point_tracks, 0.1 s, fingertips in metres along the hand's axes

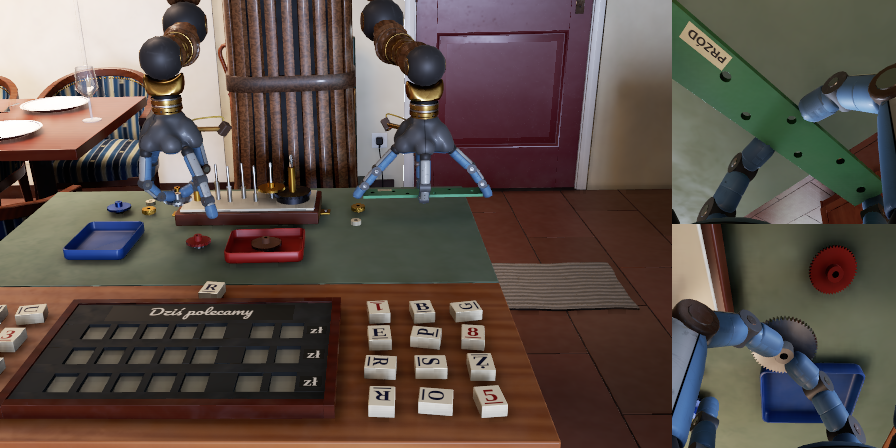R -322 -52 1469, 3 93 36, -73 27 -63, 10, tips 0 -15 162, 123 0 174, 0 15 162, -117 0 176. L 186 -57 1556, 3 93 38, 5 -38 92, 35, tips 0 30 163, 139 0 164, 0 -25 163, -137 0 164. Base. Camera 1337, -3 -93 -37
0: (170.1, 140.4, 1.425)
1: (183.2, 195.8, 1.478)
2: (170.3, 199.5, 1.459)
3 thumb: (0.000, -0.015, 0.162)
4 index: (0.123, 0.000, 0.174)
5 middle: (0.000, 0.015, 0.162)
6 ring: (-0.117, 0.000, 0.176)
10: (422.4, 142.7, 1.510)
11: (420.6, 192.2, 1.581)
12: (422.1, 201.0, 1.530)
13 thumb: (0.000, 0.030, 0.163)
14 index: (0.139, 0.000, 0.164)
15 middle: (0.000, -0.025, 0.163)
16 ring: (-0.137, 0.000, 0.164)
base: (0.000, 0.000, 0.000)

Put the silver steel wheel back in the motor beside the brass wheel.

0: (185.7, 118.7, 1.431)
1: (195.6, 175.0, 1.483)
2: (187.7, 177.4, 1.470)
3 thumb: (0.000, -0.011, 0.159)
4 index: (0.119, 0.000, 0.176)
5 middle: (0.000, 0.008, 0.157)
6 ring: (-0.116, 0.000, 0.177)
10: (422.4, 142.4, 1.510)
11: (420.8, 193.0, 1.574)
12: (422.0, 199.5, 1.537)
13 thumb: (0.000, 0.015, 0.153)
14 index: (0.131, 0.000, 0.170)
15 middle: (0.001, 0.000, 0.144)
16 ring: (-0.130, 0.000, 0.169)
